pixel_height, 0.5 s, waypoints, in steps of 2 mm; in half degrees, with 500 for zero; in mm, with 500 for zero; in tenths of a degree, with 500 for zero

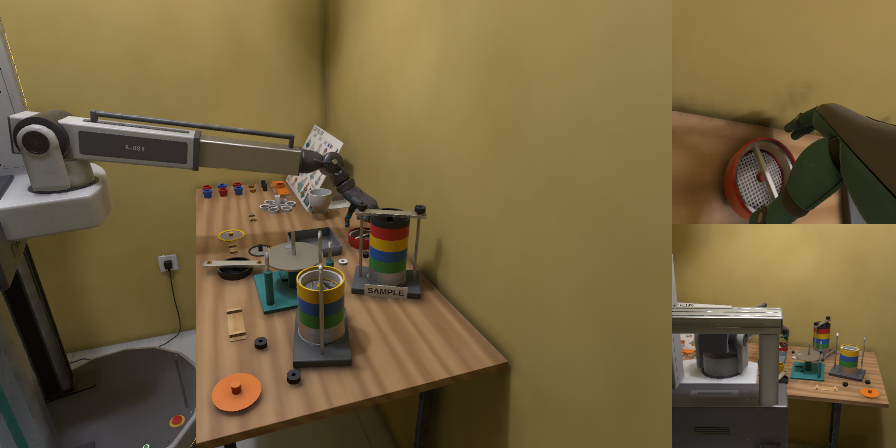R 95 530 1188, 0 100 0, 97 0 -26, 93, tips 15 -10 122, 24 104 119, 6 105 123, -9 32 80, -20 33 75. Base. Camera 1376, 0 40 91, 100 0 0

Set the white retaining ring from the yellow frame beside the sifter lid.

R356221438500499500479t500516500i500487504m500484500r500499498l501499498 B500499500
